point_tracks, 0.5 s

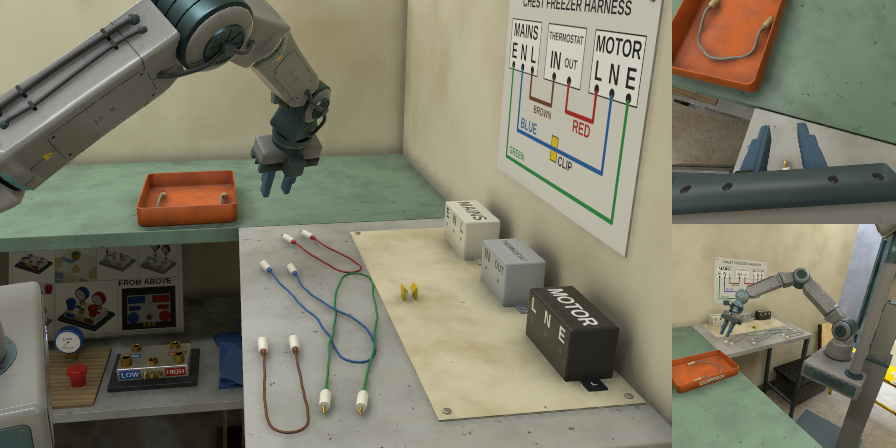R -110 -66 1285, -26 62 74, 88 -16 45, 30. Camera 444, 0 -95 -33
0: (288.8, 140.2, 1.196)
1: (262.2, 188.7, 1.274)
2: (287.4, 184.9, 1.296)

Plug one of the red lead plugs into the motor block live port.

0: (332.2, 165.2, 1.165)
1: (299.6, 214.5, 1.237)
2: (323.6, 209.5, 1.263)
